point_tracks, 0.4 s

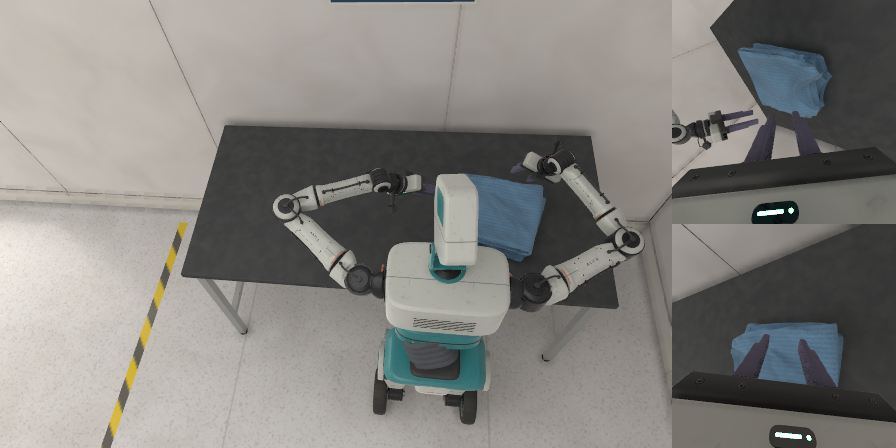R 664 -178 1833, -11 5 99, 88 47 7, 54. L 336 -111 1755, 77 10 63, -64 10 77, 32. Base. Camera 2553, -9 -51 -86
0: (537.9, 167.8, 1.714)
1: (512.2, 168.1, 1.830)
2: (530.1, 178.0, 1.836)
10: (409.4, 185.6, 1.680)
11: (427.5, 191.7, 1.775)
12: (439.4, 189.5, 1.736)
base: (0.000, 0.000, 0.000)

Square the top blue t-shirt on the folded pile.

0: (565.8, 178.7, 1.716)
1: (533.9, 173.5, 1.820)
2: (549.5, 186.2, 1.841)
10: (409.5, 185.5, 1.680)
11: (427.5, 191.7, 1.775)
12: (439.4, 189.5, 1.736)
